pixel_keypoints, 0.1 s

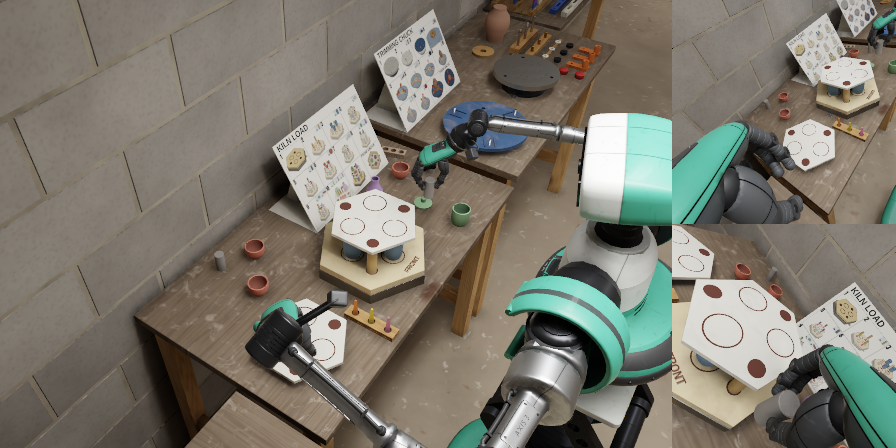R 258 -110 1710, 1 73 68, -100 -5 6, 21, tips 15 28 124, 24 64 125, 7 64 125, -10 41 57, -22 41 52. L -51 198 1051, 33 59 74, 42 61 -67, 26, tips 15 -26 124, 24 -67 125, 6 -68 125, -10 -40 66, -21 -39 60. Base. Camera 1322, -1 -73 -68

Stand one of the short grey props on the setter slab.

R581384487582439488574438488t501513497i499493497m500493497r500501499l500500499 L442620500474686502464659499t500500500i500500500m500499501r500499499l500500500 B500500500
